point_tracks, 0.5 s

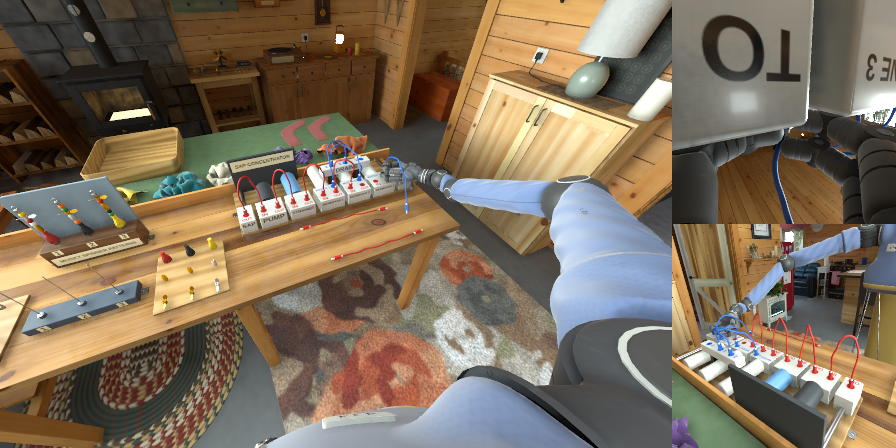R 226 -268 1180, -82 -30 49, -57 55 -61, 1, tips 0 -12 160, 15 14 161, -15 8 159. Base. Head -16 46. Camera 761, 0 -70 -71
0: (407.1, 171.5, 1.121)
1: (383.8, 165.5, 1.186)
2: (381.8, 167.3, 1.174)
3: (0.000, -0.012, 0.160)
4: (0.015, 0.014, 0.161)
5: (-0.015, 0.008, 0.159)
base: (0.000, 0.000, 0.000)
head: (-0.279, 0.801)

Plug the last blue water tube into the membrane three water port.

0: (406.2, 174.7, 1.132)
1: (383.0, 168.7, 1.197)
2: (381.1, 170.5, 1.185)
3: (0.000, 0.011, 0.142)
4: (0.015, -0.008, 0.148)
5: (-0.015, -0.008, 0.149)
